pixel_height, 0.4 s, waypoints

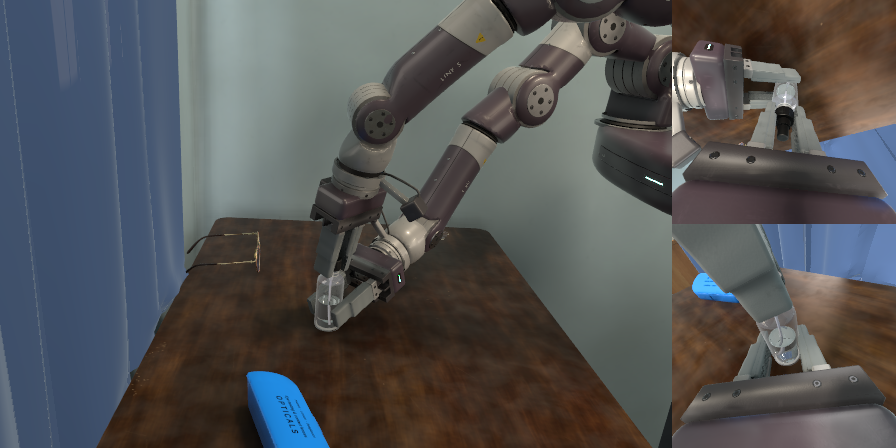R 10 403 758, -66 35 -67, -72 -1 70, 38. L 13 329 758, -19 97 16, -64 0 -77, 25. Camera 432, 2 34 94, 100 -5 0

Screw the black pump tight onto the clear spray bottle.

R326308028499500499496 L333263101500540500511
